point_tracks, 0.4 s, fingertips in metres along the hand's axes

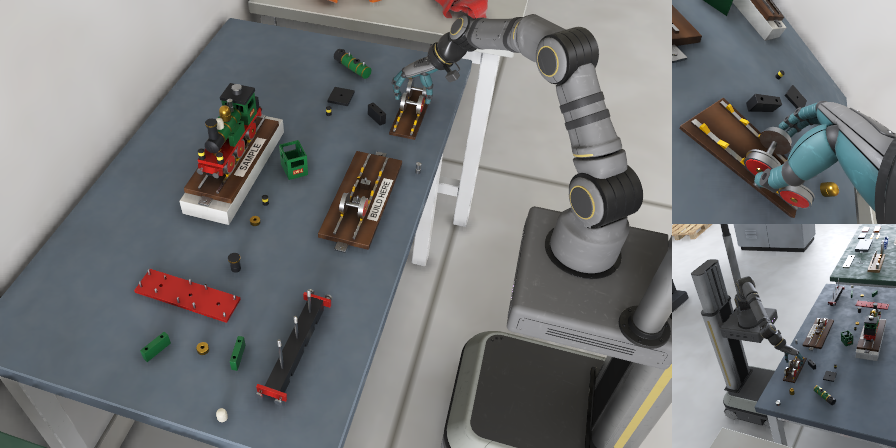R 186 -308 1647, 1 67 74, -95 -23 22, 61, tips 13 2 105, 20 76 105, 5 76 105. Base. Camera 1061, -1 -68 -74
0: (416.0, 53.3, 1.559)
1: (428.3, 99.1, 1.638)
2: (395.8, 92.7, 1.656)
3 thumb: (0.013, 0.002, 0.105)
4 index: (0.020, 0.076, 0.105)
5 middle: (0.005, 0.076, 0.105)
base: (0.000, 0.000, 0.000)

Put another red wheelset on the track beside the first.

0: (416.0, 54.4, 1.561)
1: (427.8, 99.9, 1.641)
2: (396.3, 93.7, 1.658)
3 thumb: (0.013, 0.005, 0.105)
4 index: (0.020, 0.074, 0.105)
5 middle: (0.005, 0.073, 0.105)
